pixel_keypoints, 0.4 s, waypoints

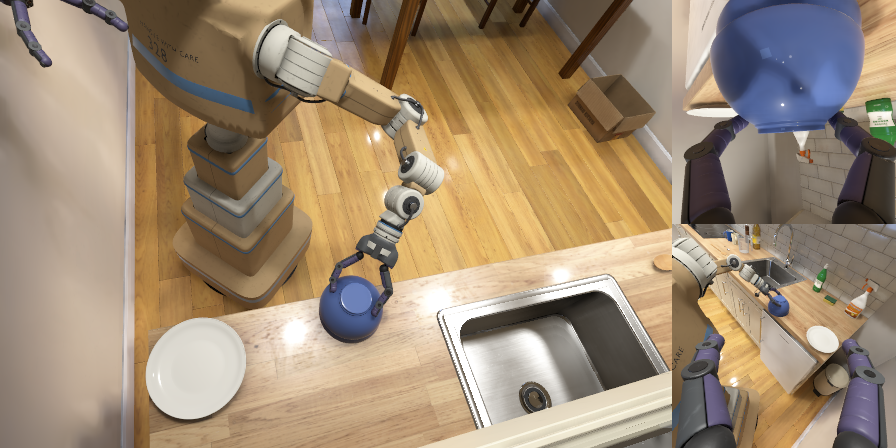R -413 -301 616, 70 68 23, -46 67 -59, 126, tips 0 -74 146, 0 74 147. L 38 161 830, -46 88 9, 87 47 -17, 87, tips 0 57 146, 0 -47 147. Camera 1788, 12 -48 -87

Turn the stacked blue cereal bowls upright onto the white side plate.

R183140500284201500208250500 L537523516530609520495578515t500489501i500506500
